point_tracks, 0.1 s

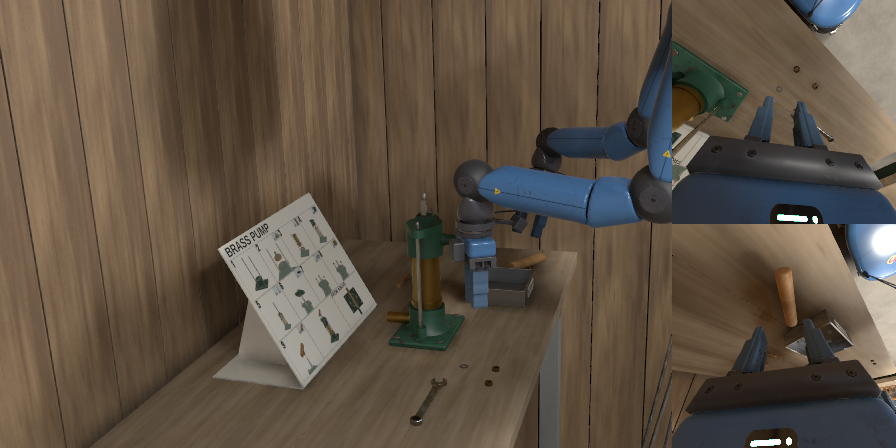R 471 16 2078, -26 96 5, 55 19 -81, 51. L 260 136 1562, 6 96 28, 12 27 -95, 30. Base. Camera 1497, -6 -96 -27
0: (539.3, 182.3, 2.071)
1: (515.6, 226.5, 2.107)
2: (537.0, 232.3, 2.049)
10: (474.4, 234.7, 1.529)
11: (479.2, 301.3, 1.538)
12: (471.7, 291.6, 1.586)
base: (0.000, 0.000, 0.000)

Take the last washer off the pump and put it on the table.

10: (467.9, 208.8, 1.551)
11: (472.5, 274.6, 1.561)
12: (466.0, 265.7, 1.610)
